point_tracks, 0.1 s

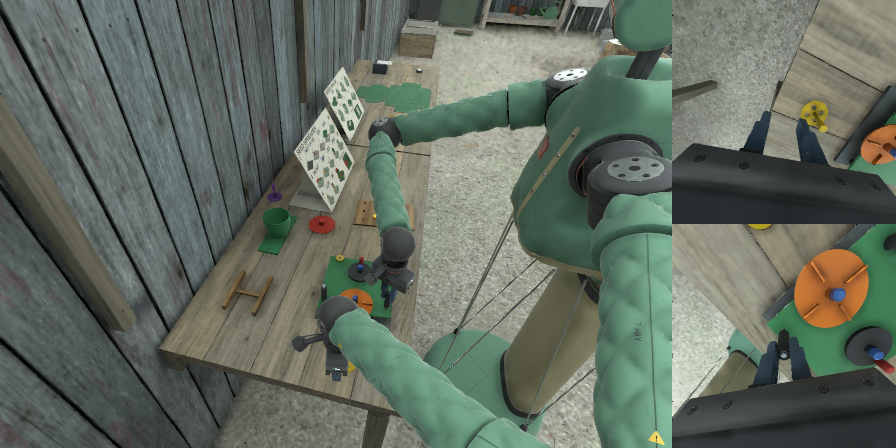R 151 207 1034, -2 75 66, -78 -42 46, 16. L 3 344 857, -1 75 66, 6 -66 75, 36. Base. Camera 944, 2 -75 -66
0: (392.4, 266.7, 0.955)
1: (392.7, 297.9, 1.025)
2: (382.1, 291.5, 1.042)
10: (337.1, 339.9, 0.778)
11: (336.8, 355.6, 0.878)
12: (335.5, 378.1, 0.836)
base: (0.000, 0.000, 0.000)

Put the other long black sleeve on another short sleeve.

0: (392.0, 270.3, 0.965)
1: (389.9, 299.5, 1.039)
2: (384.1, 295.9, 1.048)
10: (337.0, 340.1, 0.778)
11: (336.7, 355.7, 0.878)
12: (335.4, 378.3, 0.836)
